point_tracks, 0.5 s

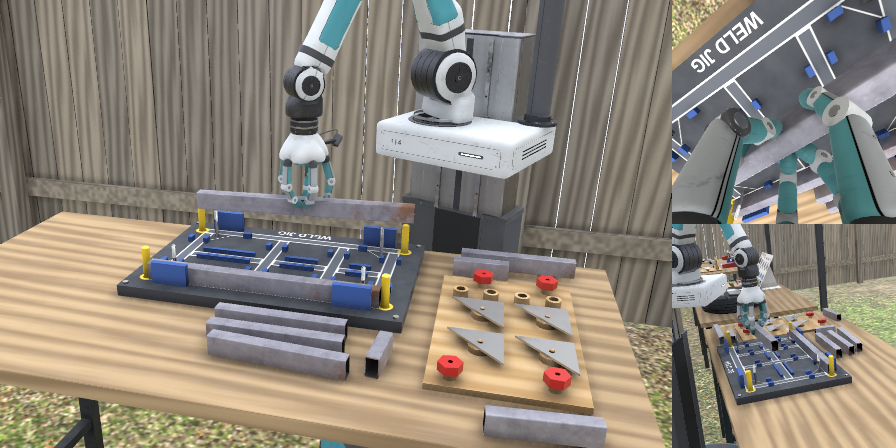R -70 -54 1447, -2 94 35, -18 35 -92, 21, tips 0 -17 145, 40 -19 154, 9 18 146, -7 18 146, -39 -17 156. Base. Camera 597, 2 -94 -35
0: (303.1, 144.6, 1.405)
1: (305.2, 195.4, 1.466)
2: (301.0, 201.4, 1.428)
3: (0.000, -0.017, 0.145)
4: (0.040, -0.019, 0.154)
5: (0.009, 0.018, 0.146)
6: (-0.007, 0.018, 0.146)
7: (-0.039, -0.017, 0.156)
base: (0.000, 0.000, 0.000)

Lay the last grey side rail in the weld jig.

0: (298.9, 140.4, 1.488)
1: (300.6, 189.7, 1.542)
2: (297.3, 193.1, 1.518)
3: (0.000, 0.010, 0.124)
4: (0.038, -0.005, 0.153)
5: (0.000, -0.009, 0.129)
6: (0.001, -0.009, 0.128)
7: (-0.026, 0.002, 0.152)
